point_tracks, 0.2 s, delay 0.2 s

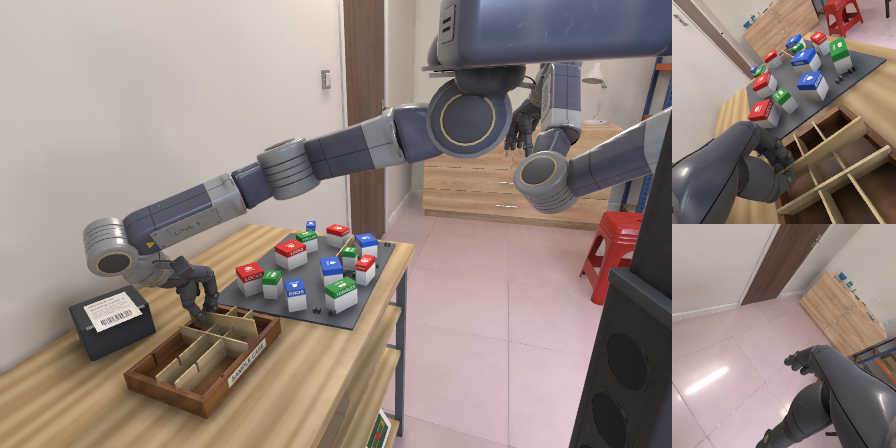R 473 -193 969, 5 93 37, 2 -37 93, 96, tips 15 -12 123, 21 106 124, 4 106 125, -13 107 122, -28 104 102. L -255 175 728, 10 91 41, -39 42 -82, 0, tips 15 -39 124, 24 -53 125, 6 -53 125, -10 -42 56, -22 -41 51. Base. Camera 1259, -5 -93 -37
0: (523.7, 99.9, 0.926)
1: (527.8, 152.8, 0.915)
2: (508.5, 144.6, 1.023)
3: (0.015, -0.012, 0.123)
4: (0.021, 0.106, 0.124)
5: (0.004, 0.106, 0.125)
6: (-0.013, 0.107, 0.122)
7: (-0.028, 0.104, 0.102)
10: (187.4, 259.5, 0.678)
11: (200.3, 316.1, 0.719)
12: (207.2, 309.7, 0.736)
13: (0.015, -0.039, 0.124)
14: (0.024, -0.053, 0.125)
15: (0.006, -0.053, 0.125)
16: (-0.010, -0.042, 0.056)
17: (-0.022, -0.041, 0.051)
base: (0.000, 0.000, 0.000)

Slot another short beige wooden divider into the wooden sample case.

0: (523.8, 99.8, 0.925)
1: (527.8, 152.8, 0.915)
2: (508.4, 144.5, 1.023)
10: (190.6, 264.6, 0.681)
11: (202.3, 320.4, 0.723)
12: (209.2, 313.9, 0.740)
13: (0.016, -0.049, 0.120)
14: (0.023, -0.048, 0.123)
15: (0.005, -0.048, 0.123)
16: (-0.010, -0.043, 0.056)
